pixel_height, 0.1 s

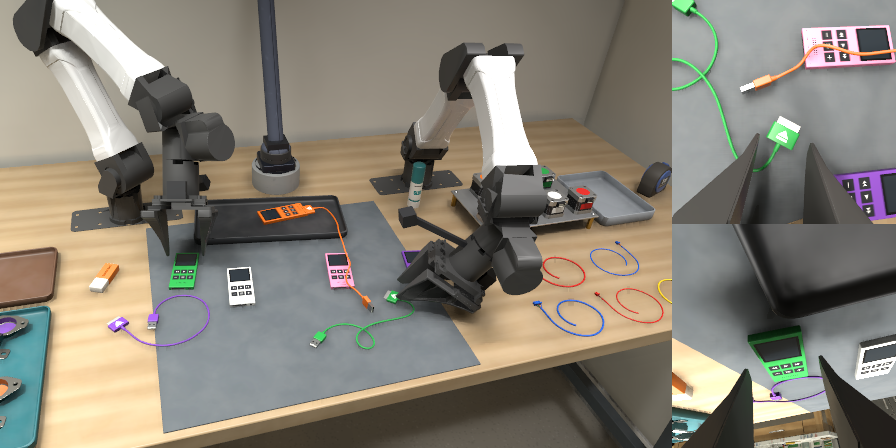R -216 612 780, 5 84 -54, 100 0 9, 56. L 147 612 712, -53 85 5, 14 2 99, 40. Camera 642, 4 57 82, 100 -6 0

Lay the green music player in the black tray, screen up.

R185245032497500500500 L403285030
